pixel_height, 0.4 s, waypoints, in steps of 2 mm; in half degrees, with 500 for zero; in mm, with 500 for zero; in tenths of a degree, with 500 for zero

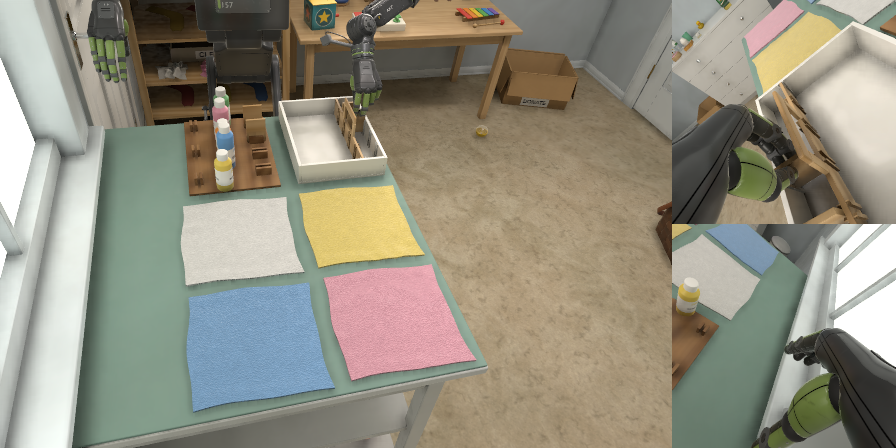R -454 620 1127, 0 100 0, 18 0 -98, 96, tips 15 -12 123, 21 106 124, 4 106 125, -13 107 122, -28 104 102. L 118 794 1266, -1 100 -7, -21 7 98, 0, tips 15 -39 124, 24 -54 125, 6 -53 125, -10 -43 56, -22 -42 51. Base. Camera 1682, 5 70 71, 100 -7 0

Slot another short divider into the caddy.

R122063531500500500500t500500500 L356114438t502472487i496515493m499514493r500501500l501500501 B500500500
